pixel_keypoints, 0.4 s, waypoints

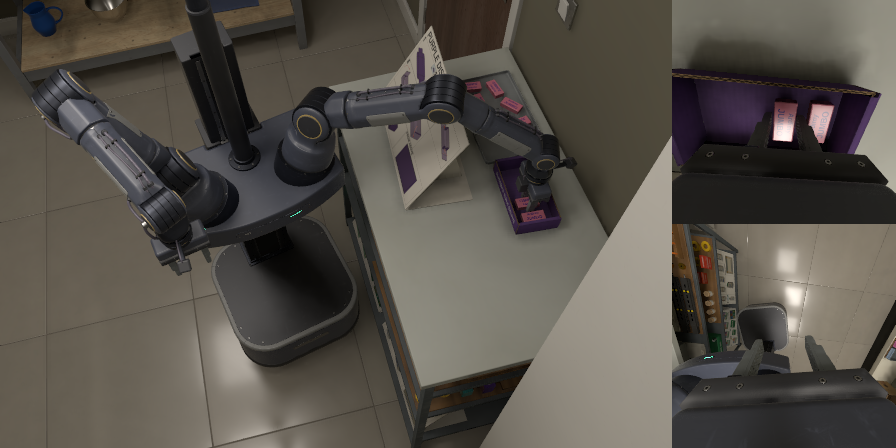R -320 87 1440, 6 50 86, -90 40 -17, 60. L 527 -63 1771, 7 50 86, 16 85 -51, 35. Base. Camera 1545, -6 -51 -86

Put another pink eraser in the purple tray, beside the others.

R342518500373546500340568500 L700393475696455471686413482 B500500500
